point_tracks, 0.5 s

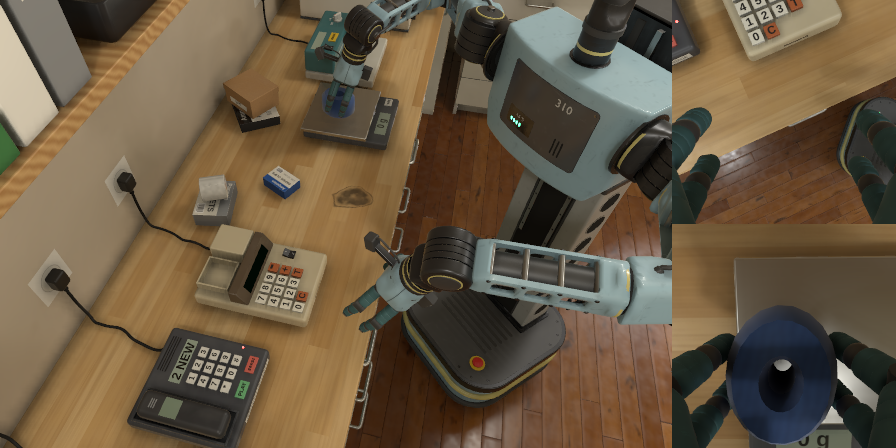R 7 -319 1290, -25 56 79, 24 -75 61, 57, tips 18 -38 131, 19 35 131, -19 35 132, -19 -38 132. L 70 120 838, -34 34 88, 63 -61 48, 95, tips 18 55 131, 19 -56 131, -19 -55 132, -19 56 131. Camera 920, 0 -62 -78
0: (350.6, 61.4, 1.196)
1: (334.2, 108.5, 1.267)
2: (341.3, 90.7, 1.314)
3: (0.018, -0.038, 0.131)
4: (0.019, 0.035, 0.131)
5: (-0.019, 0.035, 0.132)
6: (-0.019, -0.038, 0.132)
10: (410.9, 277.0, 0.733)
11: (396.3, 271.8, 0.866)
12: (355.8, 318.5, 0.811)
13: (0.018, 0.055, 0.131)
14: (0.019, -0.056, 0.131)
15: (-0.019, -0.055, 0.132)
16: (-0.019, 0.056, 0.131)

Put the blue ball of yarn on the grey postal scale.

0: (354.0, 61.2, 1.250)
1: (338.2, 103.7, 1.328)
2: (345.4, 90.2, 1.365)
3: (0.018, -0.035, 0.131)
4: (0.019, 0.027, 0.131)
5: (-0.019, 0.029, 0.131)
6: (-0.019, -0.029, 0.130)
10: (410.7, 277.2, 0.734)
11: (396.2, 271.9, 0.867)
12: (355.6, 318.8, 0.811)
13: (0.018, 0.056, 0.131)
15: (-0.019, -0.055, 0.131)
